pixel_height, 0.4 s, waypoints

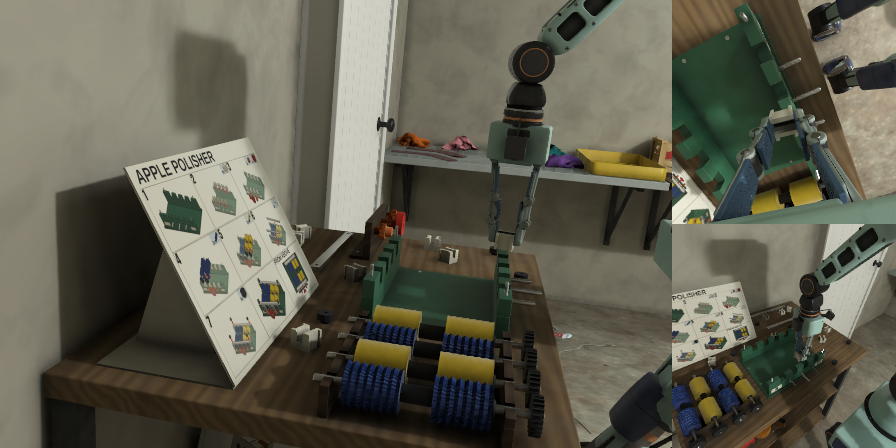R 310 252 1086, -1 100 1, 93 1 -38, 28. Base. Camera 400, 2 23 97, 100 -7 0

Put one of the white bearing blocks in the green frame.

R508250121499482499492
